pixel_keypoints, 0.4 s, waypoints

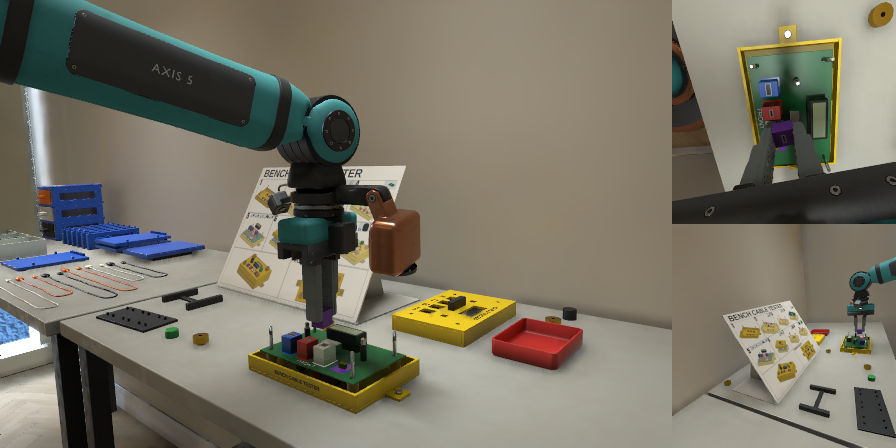R -19 109 638, 2 99 14, 56 -13 82, 21. Camera 281, -3 -99 -13

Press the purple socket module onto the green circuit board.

R502524438497675447513664430
